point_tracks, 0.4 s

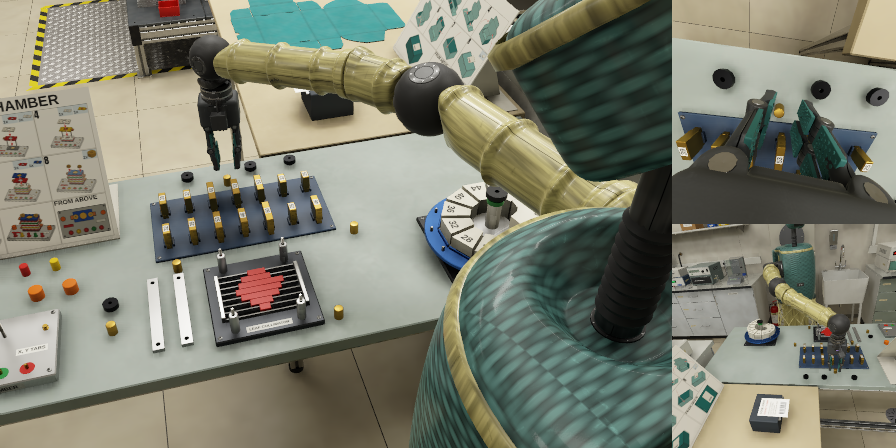R -237 -146 1480, 2 78 63, 99 -8 6, 31. Base. Camera 899, -1 -77 -64
0: (218.1, 106.7, 1.405)
1: (213.6, 156.6, 1.479)
2: (237.2, 154.8, 1.482)
base: (0.000, 0.000, 0.000)

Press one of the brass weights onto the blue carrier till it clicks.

0: (216.8, 107.5, 1.409)
1: (212.4, 157.0, 1.483)
2: (235.9, 154.8, 1.488)
